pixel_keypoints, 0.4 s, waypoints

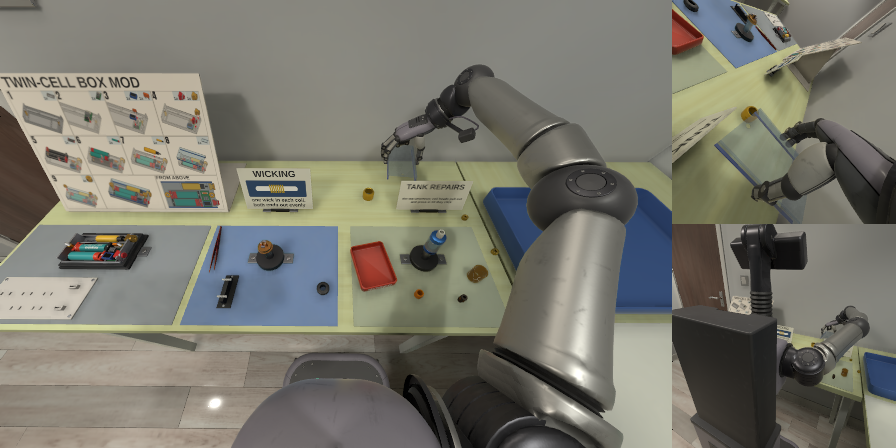R 170 -167 581, 0 58 82, -99 -10 8, 65, tips 13 0 105, 20 78 105, 5 78 105, -8 35 47. Base. Camera 457, 0 -58 -82

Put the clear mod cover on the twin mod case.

R577313360577402368549384404t501513501i499493500m500494500r500500500 B500500500
